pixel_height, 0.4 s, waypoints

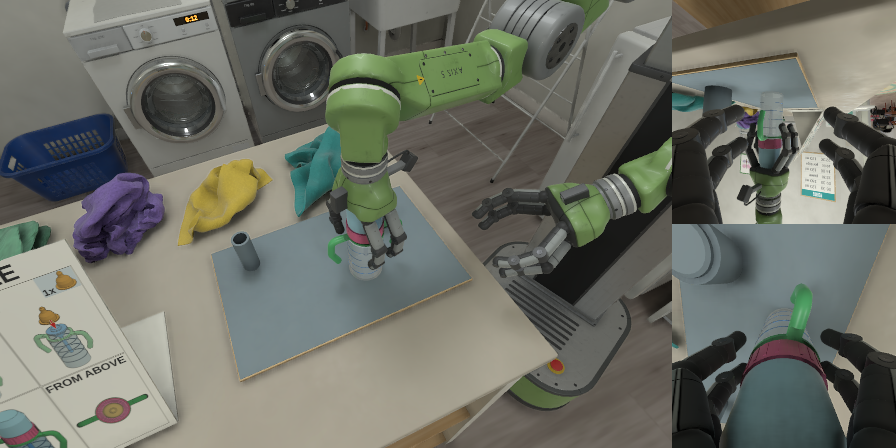R 12 467 352, -1 100 0, 58 0 -82, 71, tips 18 -44 147, 18 43 147, -18 44 147, -18 -43 147. L 216 467 336, -87 48 -6, 7 0 -100, 76, tips 19 46 147, 18 -46 147, -18 -46 147, -18 46 147. Base. Camera 563, -6 77 64, 100 7 0

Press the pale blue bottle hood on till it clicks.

R364241087500500500497t500502500i500497500m500498500r500503500 L493240096500500500501t500500500i500500500m500500500r500500500 B500500500
